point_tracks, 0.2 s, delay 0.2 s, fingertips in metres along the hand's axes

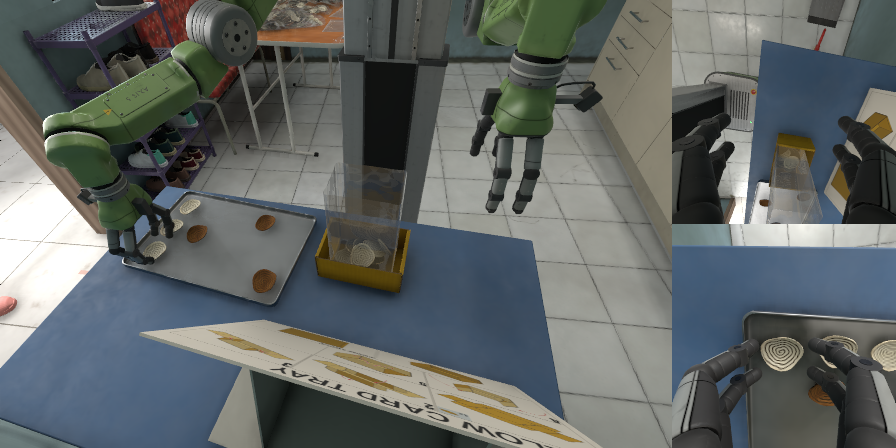R -392 43 704, 5 68 73, 22 -72 66, 54, tips 19 -35 147, 18 35 147, -18 35 147, -18 -35 146. L 250 -78 520, 5 69 73, -11 73 -68, 120, tips 19 68 146, 18 -68 147, -18 -68 147, -18 68 146. Base. Camera 555, -5 -68 -73
0: (120.8, 202.4, 0.616)
1: (139.7, 257.3, 0.679)
2: (160.2, 230.6, 0.728)
3 thumb: (0.019, -0.035, 0.147)
4 index: (0.018, 0.035, 0.147)
5 middle: (-0.018, 0.035, 0.147)
6 ring: (-0.018, -0.035, 0.146)
10: (522.1, 100.2, 0.433)
11: (505.2, 204.0, 0.472)
12: (485.5, 147.8, 0.567)
13 thumb: (0.019, 0.068, 0.146)
14 index: (0.018, -0.068, 0.147)
15 middle: (-0.018, -0.068, 0.147)
16 ring: (-0.018, 0.068, 0.146)
base: (0.000, 0.000, 0.000)

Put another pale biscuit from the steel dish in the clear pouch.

0: (121.0, 204.1, 0.616)
1: (140.0, 258.6, 0.679)
2: (160.1, 232.2, 0.727)
3 thumb: (0.019, -0.034, 0.147)
4 index: (0.018, 0.034, 0.147)
5 middle: (-0.018, 0.034, 0.147)
6 ring: (-0.018, -0.034, 0.146)
10: (522.1, 100.5, 0.432)
11: (505.1, 204.4, 0.472)
12: (485.3, 147.9, 0.567)
14 index: (0.018, -0.067, 0.147)
15 middle: (-0.018, -0.068, 0.146)
